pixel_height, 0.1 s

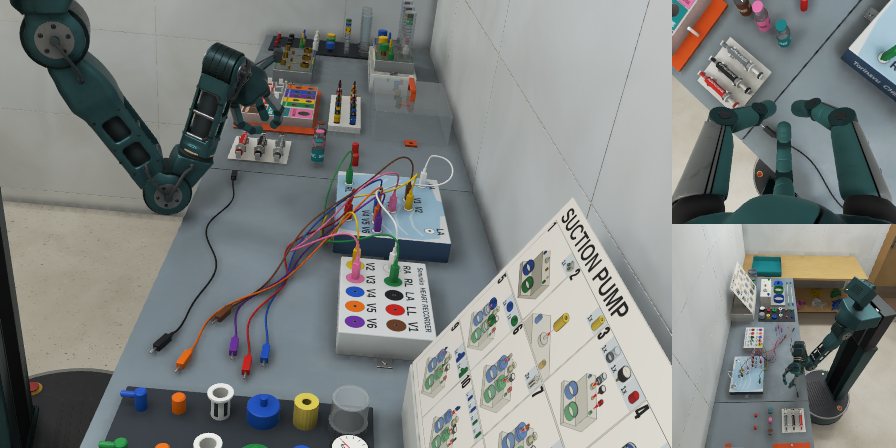R -103 561 1460, 35 83 43, 20 38 -90, 21, tips 0 -19 152, 16 9 152, -16 9 152. Base. Camera 705, 4 48 88, 100 -9 0

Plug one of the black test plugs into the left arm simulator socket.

R249136104516499533501t500500500i500500500m500500499 B500500500
